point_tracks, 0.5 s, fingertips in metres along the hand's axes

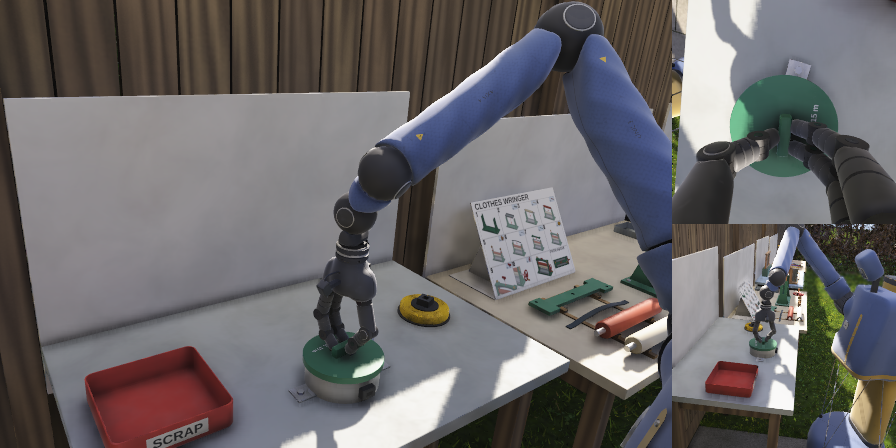R 17 226 1028, -6 93 35, -73 -29 63, 10, tips 0 -16 176, 15 16 178, -15 16 178. Base. Camera 652, 6 -94 -35
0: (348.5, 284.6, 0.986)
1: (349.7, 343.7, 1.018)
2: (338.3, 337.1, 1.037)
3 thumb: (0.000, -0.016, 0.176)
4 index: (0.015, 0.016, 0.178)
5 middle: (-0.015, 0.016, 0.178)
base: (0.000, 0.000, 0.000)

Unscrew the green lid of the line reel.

0: (348.4, 277.1, 0.980)
1: (352.0, 338.4, 1.008)
2: (335.8, 328.8, 1.036)
3 thumb: (0.000, -0.025, 0.177)
4 index: (0.015, 0.024, 0.178)
5 middle: (-0.015, 0.025, 0.178)
